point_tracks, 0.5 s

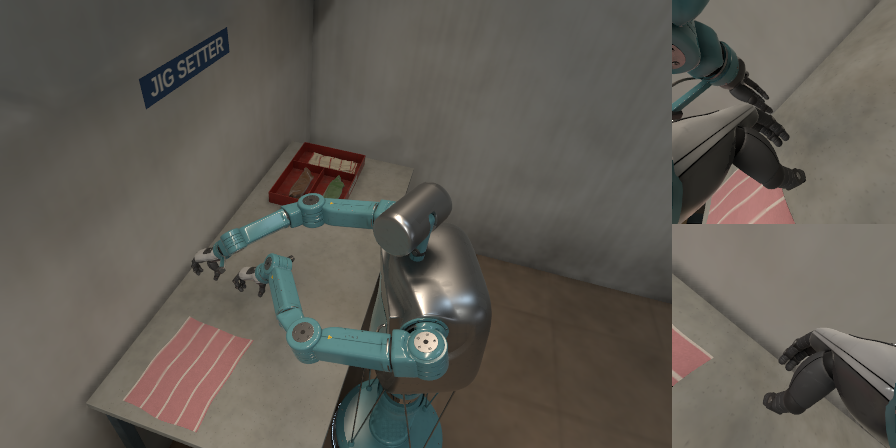R -447 175 1523, -11 73 67, -93 -31 19, 49, tips 15 15 124, 21 79 125, 4 79 125. L -286 224 1485, -11 73 68, 91 34 -22, 50, tips 15 -14 125, 21 -79 125, 4 -80 125. Base. Camera 1292, 6 -75 -66
0: (203.3, 249.4, 1.443)
1: (215.2, 276.7, 1.517)
2: (197.7, 270.1, 1.530)
3: (0.015, 0.015, 0.124)
4: (0.021, 0.079, 0.125)
5: (0.004, 0.079, 0.125)
10: (249.7, 265.6, 1.404)
11: (259.6, 293.0, 1.477)
12: (241.6, 285.2, 1.493)
13: (0.015, -0.014, 0.125)
14: (0.021, -0.079, 0.125)
15: (0.004, -0.080, 0.125)
base: (0.000, 0.000, 0.000)

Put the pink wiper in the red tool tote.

0: (203.5, 249.2, 1.443)
1: (215.3, 276.5, 1.517)
2: (197.9, 269.9, 1.530)
10: (250.0, 265.5, 1.405)
11: (259.9, 292.9, 1.478)
12: (241.8, 285.1, 1.493)
13: (0.015, -0.013, 0.124)
base: (0.024, 0.067, 0.002)
